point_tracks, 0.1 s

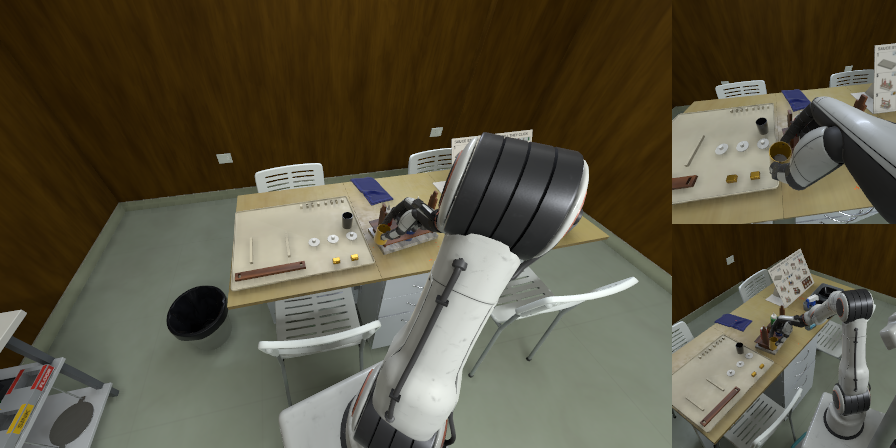R 167 17 881, -60 49 63, 17 -69 71, 23, tips 21 36 176, 21 97 178, 9 64 89, -15 61 80, -31 59 72. Base. Head -24 43. Camera 794, 0 -73 -69
0: (413.0, 209.2, 0.806)
1: (384.5, 232.7, 0.866)
2: (385.0, 223.6, 0.896)
3: (0.021, 0.036, 0.176)
4: (0.021, 0.097, 0.178)
5: (0.009, 0.064, 0.089)
6: (-0.015, 0.061, 0.080)
7: (-0.031, 0.059, 0.072)
base: (0.000, 0.000, 0.000)
head: (-0.417, 0.759)

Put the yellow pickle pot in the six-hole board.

0: (425.5, 206.3, 0.823)
1: (396.0, 226.8, 0.890)
2: (396.7, 221.2, 0.910)
3: (0.022, 0.054, 0.172)
4: (0.024, 0.079, 0.173)
6: (-0.015, 0.062, 0.079)
7: (-0.030, 0.059, 0.073)
head: (-0.418, 0.759)
